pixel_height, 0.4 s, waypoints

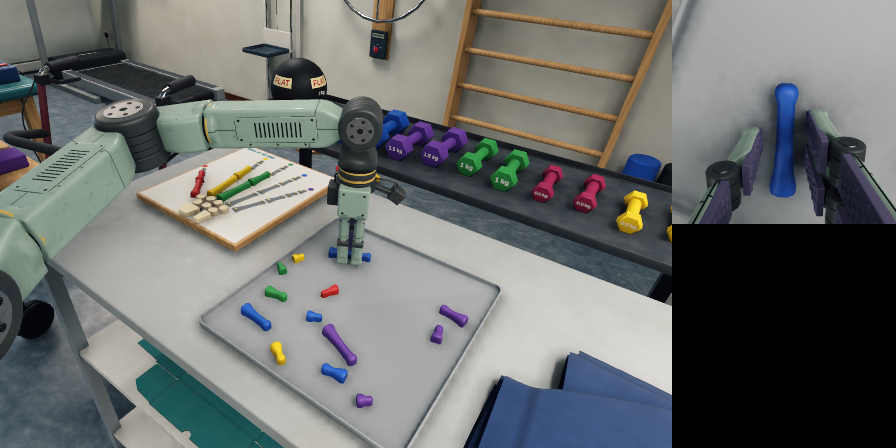R 51 487 649, 0 100 0, -12 0 -99, 30. Base. Camera 511, 3 55 83, 100 -5 0

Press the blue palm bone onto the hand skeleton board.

R350247024500501500470 B500500500
